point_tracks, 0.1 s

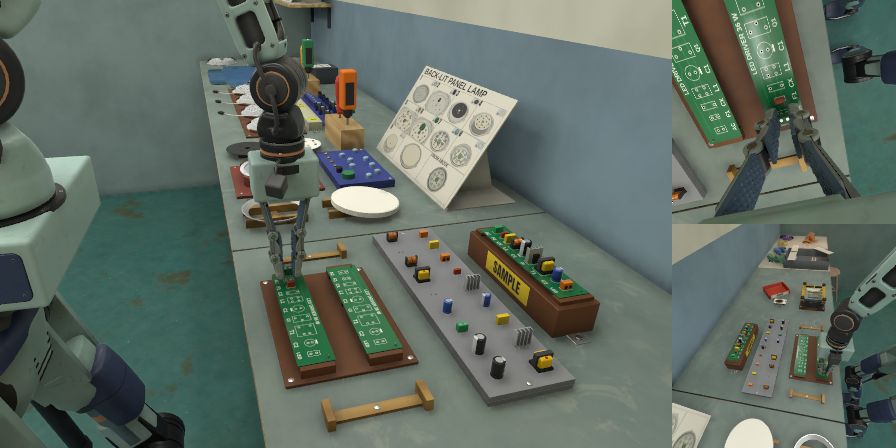R -77 64 801, 0 89 45, -97 11 -22, 14. Base. Camera 467, 0 -90 -45
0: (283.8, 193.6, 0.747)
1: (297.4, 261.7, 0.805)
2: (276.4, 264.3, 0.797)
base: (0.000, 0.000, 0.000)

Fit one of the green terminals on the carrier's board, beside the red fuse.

0: (283.7, 194.8, 0.748)
1: (295.6, 262.9, 0.805)
2: (278.3, 265.2, 0.799)
